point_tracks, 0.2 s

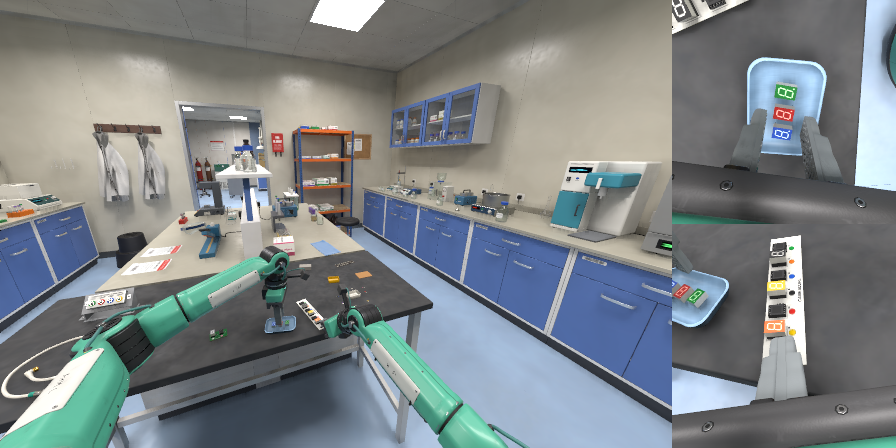R -38 329 749, -55 37 75, 75 -18 63, 0. L -187 307 744, 1 96 29, 7 29 -95, 31. Camera 552, 0 -96 -29
0: (344.4, 320.1, 0.659)
1: (321.2, 322.9, 0.742)
2: (325.9, 320.2, 0.755)
10: (275.8, 283.8, 0.709)
11: (277.5, 320.9, 0.720)
12: (280.1, 310.4, 0.768)

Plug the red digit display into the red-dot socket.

0: (344.4, 321.0, 0.660)
1: (321.4, 324.1, 0.744)
2: (326.1, 321.4, 0.757)
10: (275.6, 287.5, 0.712)
11: (277.4, 324.3, 0.723)
12: (279.8, 313.7, 0.772)
